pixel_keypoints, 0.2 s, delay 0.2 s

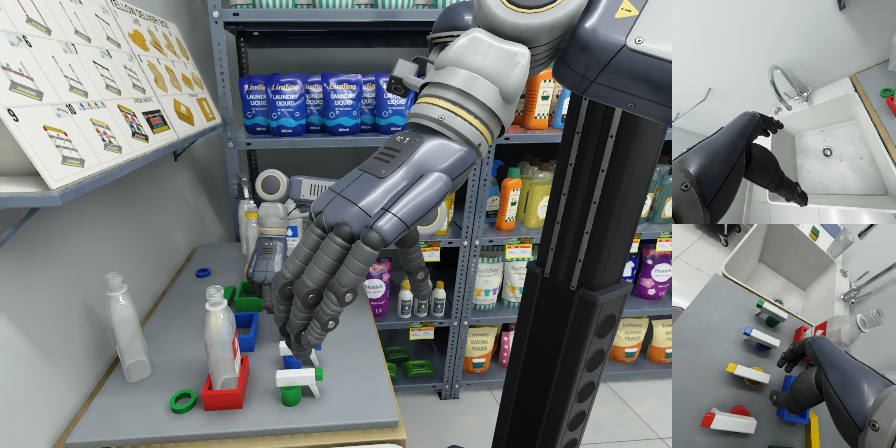R -118 159 774, 5 82 57, -14 57 -81, 35, tips 15 21 125, 24 72 126, 6 72 125, -10 40 66, -21 39 59. L 20 64 291, 1 93 36, 91 -16 38, 96, tips 15 12 123, 21 -106 124, 4 -106 125, -13 -107 122, -28 -104 102. Base. Camera 563, -1 -93 -36

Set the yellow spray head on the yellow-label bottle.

R451564515456607521454641517t500500500i500500500m500500500l501500500 L526394501583593500455645500 B500500500
